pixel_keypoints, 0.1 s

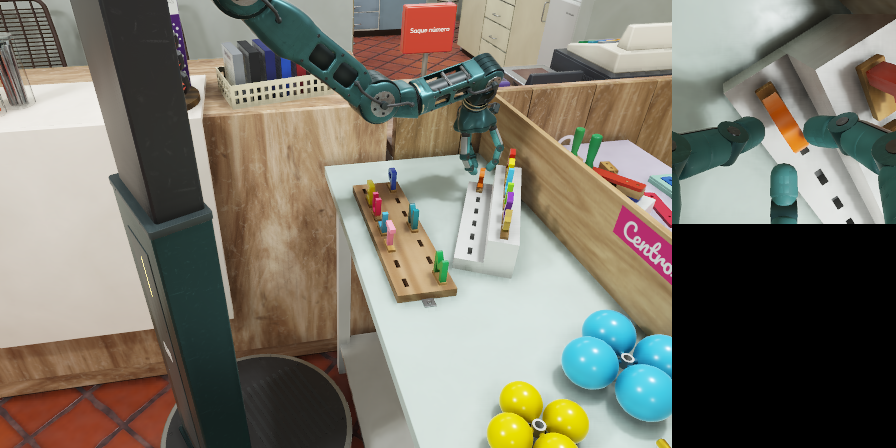R 353 -143 1245, 20 90 39, 22 34 -91, 29, tips 0 -23 152, 20 12 153, -20 11 152. Base. Camera 677, -1 -83 -56

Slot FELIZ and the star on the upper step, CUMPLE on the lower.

R630328478629397483639406477t500500500i500500500m500499500 B500500500
